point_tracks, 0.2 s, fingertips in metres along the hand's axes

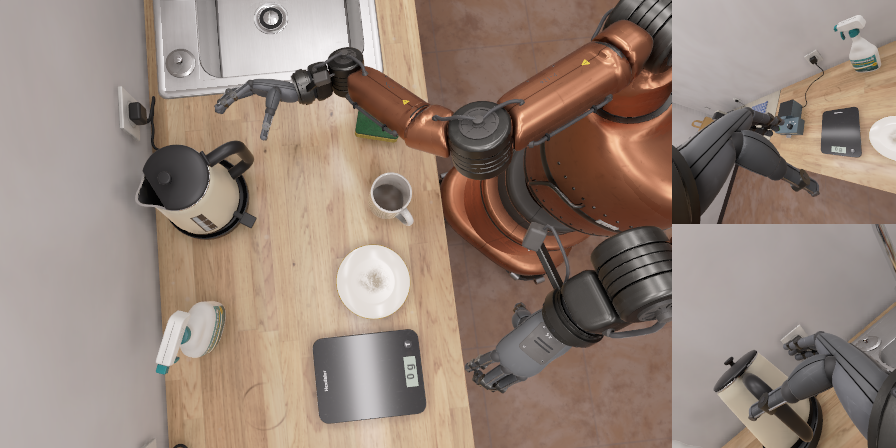R -171 -188 920, -55 82 -12, -83 -55 7, 81, tips 13 -10 103, 18 88 105, 3 90 106, -10 90 102. L 205 146 642, -1 14 99, 63 -77 11, 81, tips 13 10 103, 18 -89 104, 3 -89 105, -11 -90 102. Camera 1086, 1 -14 -99
0: (278.4, 67.5, 0.934)
1: (263.8, 134.4, 0.916)
2: (218.4, 104.8, 0.923)
3 thumb: (0.013, -0.010, 0.103)
4 index: (0.018, 0.088, 0.105)
5 middle: (0.003, 0.090, 0.106)
6 ring: (-0.010, 0.090, 0.102)
10: (533.7, 348.4, 0.523)
11: (519.7, 306.9, 0.648)
12: (472.5, 369.9, 0.637)
13 thumb: (0.013, 0.010, 0.103)
14 index: (0.018, -0.089, 0.104)
15 middle: (0.003, -0.089, 0.105)
16 ring: (-0.011, -0.090, 0.102)

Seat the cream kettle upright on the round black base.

0: (281.8, 49.0, 0.896)
1: (266.9, 118.6, 0.878)
2: (219.4, 88.0, 0.885)
4 index: (0.018, 0.089, 0.104)
6 ring: (-0.010, 0.091, 0.102)
10: (533.5, 348.4, 0.524)
11: (519.5, 307.0, 0.648)
12: (472.3, 369.9, 0.637)
